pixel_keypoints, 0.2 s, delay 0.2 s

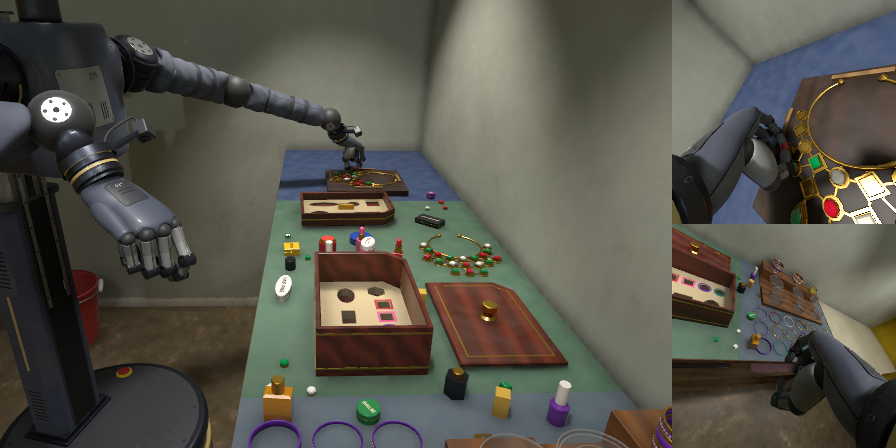R -222 71 605, 2 93 37, 88 15 -44, 16, tips 17 25 106, 17 68 108, 6 44 74, -10 40 66, -21 39 60. L 64 -188 1676, 1 90 43, -67 32 -67, 3, tips 18 -33 106, 19 -57 108, 7 -45 63, -10 -43 56, -22 -41 50. Base. Camera 1290, 2 -92 -39

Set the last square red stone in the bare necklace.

R309447500314577502337587499t500500500i500500500m500500500r500500500l500500500 L517369501516420503518419499t500500500i500501499m500501500r500500500l501501501 B500500500
